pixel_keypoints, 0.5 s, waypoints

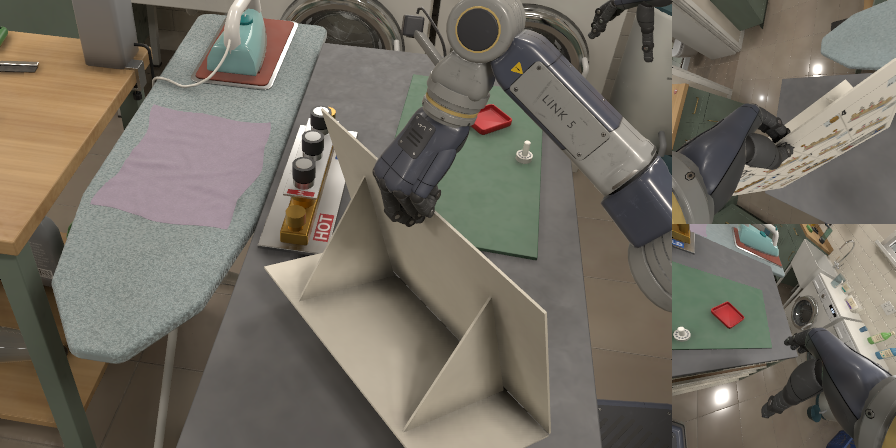R 539 -341 1435, -3 74 67, -67 -51 54, 96, tips 15 -12 123, 21 106 124, 4 106 125, -13 107 122, -28 104 102. L 96 -21 897, 24 60 76, 83 -53 16, 0, tips 15 -40 124, 24 -53 124, 5 -52 125, -10 -42 56, -22 -42 51. Base. Camera 893, 3 -74 -67

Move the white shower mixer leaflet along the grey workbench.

R801144500809248500756213500 L541407496559491507549509503t503473486i497512495m499515492r501501501l501501501 B500500500
